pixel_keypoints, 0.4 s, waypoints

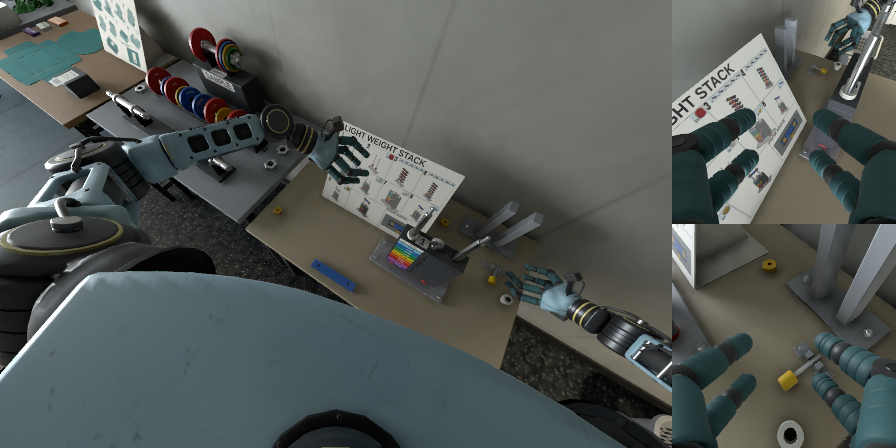R 536 153 652, -26 -35 90, 95 -28 16, 46, tips 19 -31 131, 19 31 131, -19 31 131, -19 -31 131. L 61 -145 569, 85 30 43, -9 89 -44, 42, tips 19 29 131, 19 -29 131, -19 -29 131, -19 29 131. Base. Camera 784, 0 -44 -90

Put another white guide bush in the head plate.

R711648535670593537697600512t500500500i500500500m500500500r500500500 L481382501522428500523400500i500500500m500500500r500500500 B500500500
